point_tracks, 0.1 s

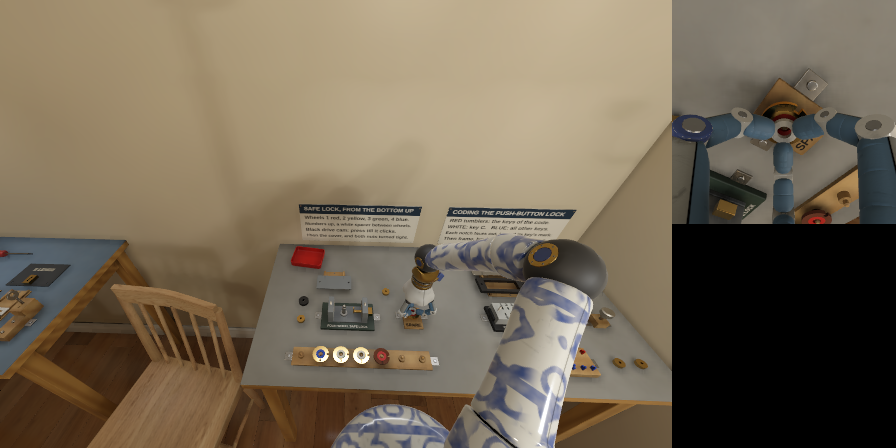R 247 282 877, 0 77 64, 7 64 -76, 18, tips 0 -17 132, 15 8 132, -14 7 133. Base. Camera 804, 0 -77 -64
0: (418.5, 287.5, 0.800)
1: (409.7, 305.2, 0.891)
2: (413.0, 315.5, 0.862)
3: (0.000, -0.017, 0.132)
4: (0.015, 0.008, 0.132)
5: (-0.014, 0.007, 0.133)
base: (0.000, 0.000, 0.000)

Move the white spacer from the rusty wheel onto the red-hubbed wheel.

0: (418.2, 288.6, 0.803)
1: (410.0, 308.1, 0.889)
2: (412.0, 314.2, 0.872)
3: (0.000, -0.016, 0.131)
4: (0.012, 0.007, 0.131)
5: (-0.011, 0.006, 0.130)
